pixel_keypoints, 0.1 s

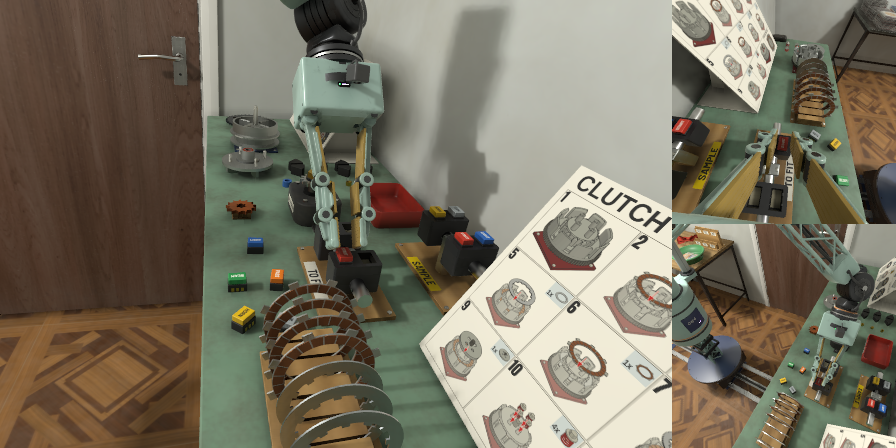R 13 10 596, 6 99 -15, -96 2 -28, 27. Camera 403, 11 -88 -47

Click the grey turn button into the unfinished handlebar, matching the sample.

R493375470519498478488501471
